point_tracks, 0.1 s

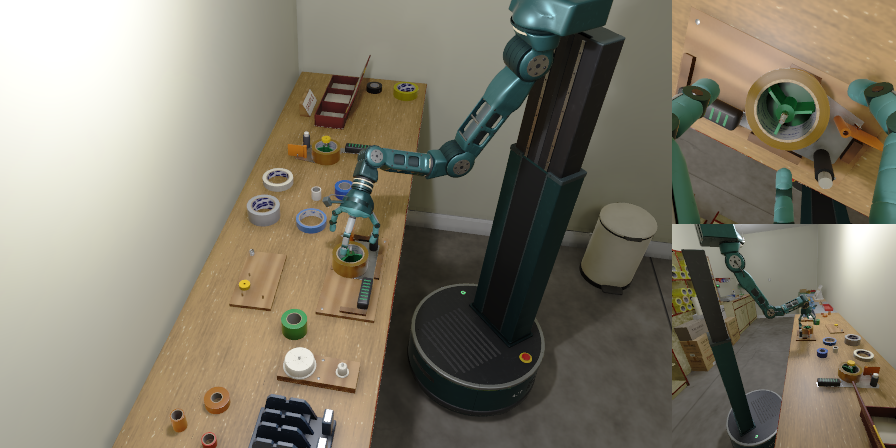R 41 43 1731, -18 86 49, 26 -43 86, 124, tips 0 -71 153, 61 35 153, -61 35 153. Base. Camera 1290, 1 -75 -66
0: (357.1, 201.7, 1.673)
1: (342.7, 249.5, 1.669)
2: (354.9, 226.9, 1.793)
3: (0.000, -0.071, 0.153)
4: (0.061, 0.035, 0.153)
5: (-0.061, 0.035, 0.153)
base: (0.000, 0.000, 0.000)

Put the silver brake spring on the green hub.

0: (357.5, 197.8, 1.671)
1: (339.8, 244.7, 1.671)
2: (353.1, 221.7, 1.794)
4: (0.061, 0.036, 0.152)
5: (-0.060, 0.035, 0.153)
